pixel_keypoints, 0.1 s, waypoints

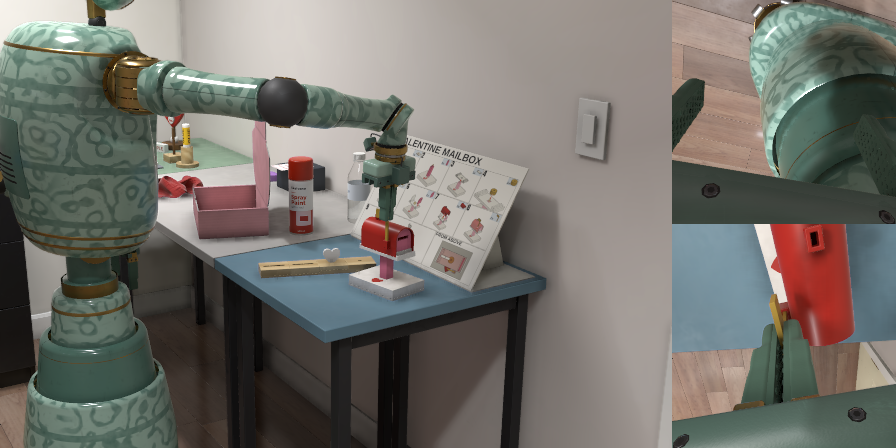R 106 -20 1935, -4 94 33, 76 -18 62, 2. L -533 135 2313, -1 96 28, 55 24 -80, 110. Base. Camera 1484, 0 -96 -28

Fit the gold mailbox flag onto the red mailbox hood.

R552409501546492502552490500 L286510500299589500280568500 B500501500
